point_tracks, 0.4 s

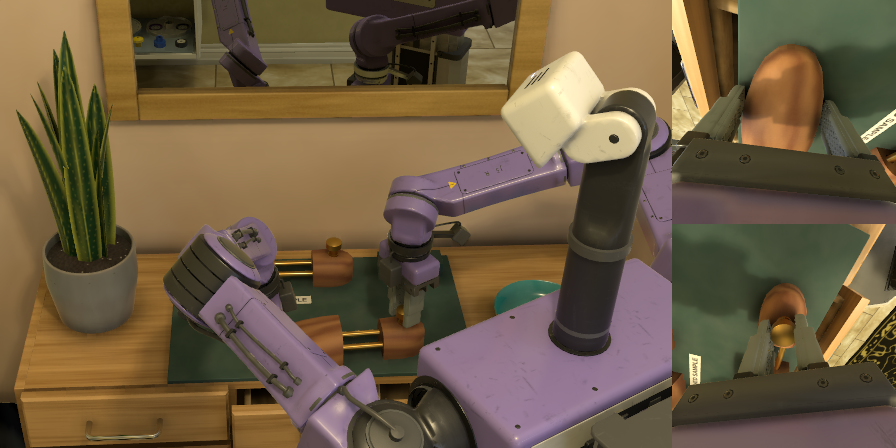R 110 141 1700, -2 81 58, 57 49 -66, 26. L -87 197 1706, 23 77 59, -14 -57 81, 85. Base. Camera 1173, 3 -82 -58
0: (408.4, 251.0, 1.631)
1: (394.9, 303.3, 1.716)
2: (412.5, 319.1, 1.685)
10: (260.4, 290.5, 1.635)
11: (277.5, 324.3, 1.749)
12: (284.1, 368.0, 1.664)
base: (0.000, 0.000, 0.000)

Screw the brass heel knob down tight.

0: (408.6, 251.0, 1.630)
1: (403.4, 299.6, 1.724)
2: (404.5, 323.1, 1.676)
10: (260.4, 290.7, 1.636)
11: (277.9, 326.6, 1.745)
12: (283.8, 366.0, 1.668)
